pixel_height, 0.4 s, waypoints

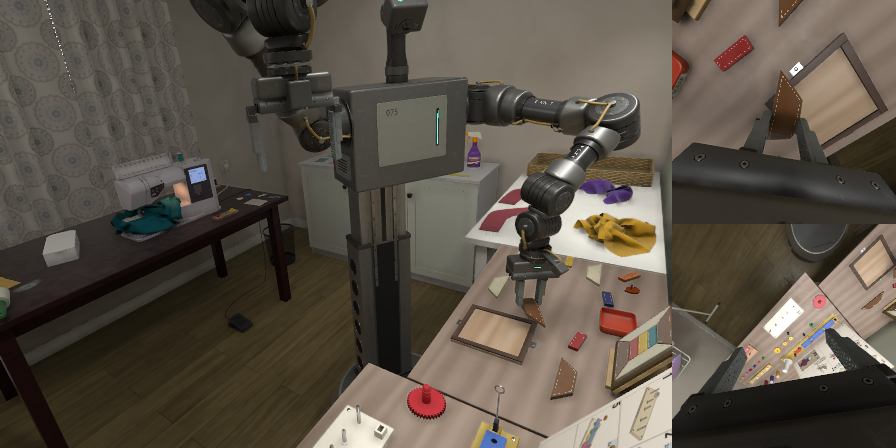R -67 132 605, 0 100 0, 93 0 36, 110. L 438 590 835, 0 100 0, -100 0 2, 36. Base. Camera 680, -3 38 92, 100 8 0

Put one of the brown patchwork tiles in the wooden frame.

R299156548 L521307090500552501499 B500500500
